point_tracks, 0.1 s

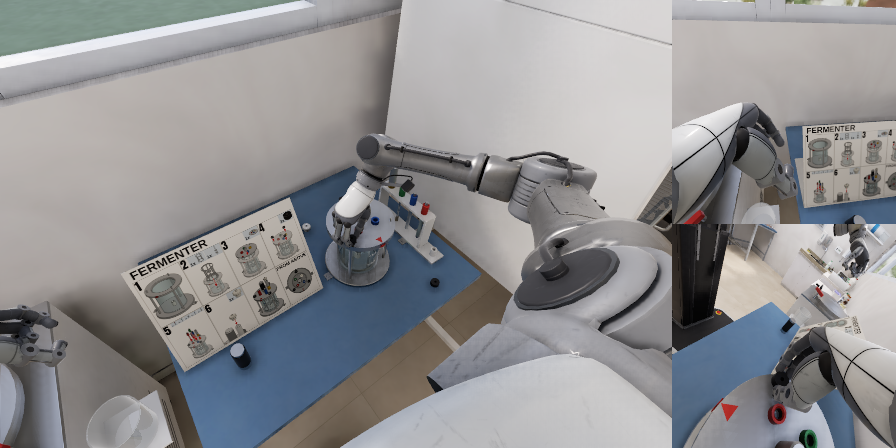R 42 34 842, -1 67 74, -73 50 -46, 18, tips 16 35 133, 25 69 134, 6 68 134, -11 44 68. L -439 175 508, 39 24 89, 72 52 -46, 18, tips 16 -27 122, 18 -75 123, 7 -47 80, -11 -43 71. Base. Head -34 48. Camera 1618, 0 -67 -75
0: (353.3, 203.5, 0.752)
1: (356.1, 232.4, 0.850)
2: (346.0, 239.9, 0.833)
3: (0.016, 0.035, 0.133)
4: (0.025, 0.069, 0.134)
5: (0.006, 0.068, 0.134)
6: (-0.011, 0.044, 0.068)
10: (-53.6, 339.4, 0.401)
11: (61.6, 341.8, 0.499)
12: (54.0, 325.5, 0.516)
13: (0.016, -0.027, 0.122)
14: (0.018, -0.075, 0.123)
15: (0.007, -0.047, 0.080)
16: (-0.011, -0.043, 0.071)
base: (0.000, 0.000, 0.000)
head: (-0.592, 0.838)

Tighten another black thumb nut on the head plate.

0: (352.8, 203.9, 0.751)
1: (355.2, 235.4, 0.843)
2: (347.0, 237.5, 0.839)
3: (0.018, 0.058, 0.125)
4: (0.024, 0.059, 0.131)
5: (0.006, 0.055, 0.130)
6: (-0.011, 0.044, 0.065)
10: (-53.8, 339.7, 0.401)
11: (61.5, 341.8, 0.499)
12: (53.9, 325.7, 0.516)
16: (-0.011, -0.044, 0.071)
head: (-0.591, 0.838)
